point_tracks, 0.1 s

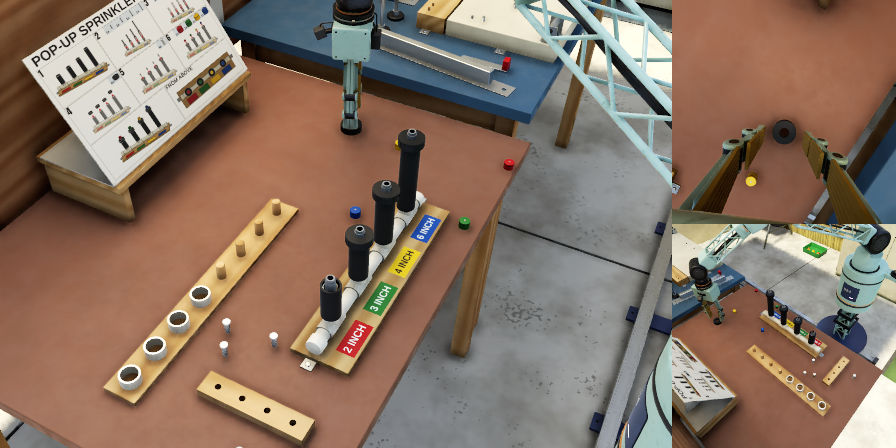R 38 -272 1802, 0 73 68, 12 -68 73, 74. Camera 1109, 0 -72 -69
0: (351.9, 63.5, 1.720)
1: (349.1, 119.4, 1.768)
2: (353.2, 96.8, 1.836)

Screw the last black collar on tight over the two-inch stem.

0: (351.8, 64.7, 1.720)
1: (348.6, 120.4, 1.770)
2: (352.7, 97.3, 1.837)
